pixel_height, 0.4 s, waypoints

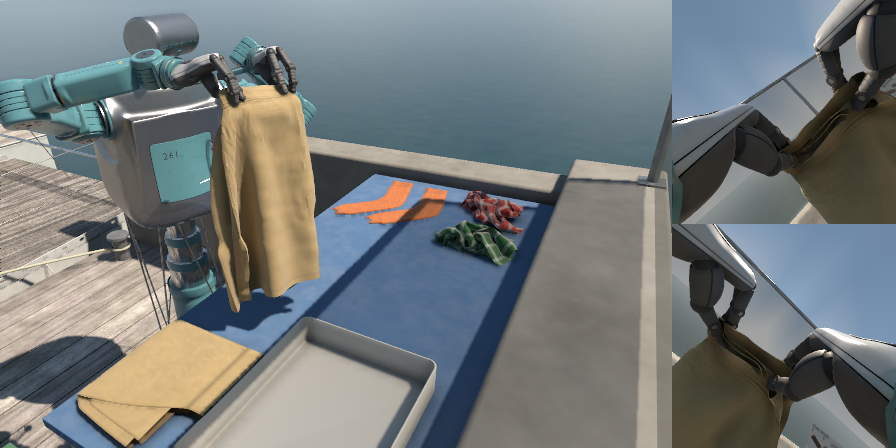R -204 204 960, 67 64 -38, 56 -77 -32, 1, tips 20 34 125, 21 52 126, 4 48 126. L -113 206 1040, 43 65 -63, -37 76 53, 0, tips 14 -36 125, 22 -51 126, 3 -49 125. Base. Camera 752, -1 46 89, 100 3 0

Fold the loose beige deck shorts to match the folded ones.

R235097549500500500499t500537482i497472485m501487492 L285088547500500500500t505461480i496526486m503511494 B519373555
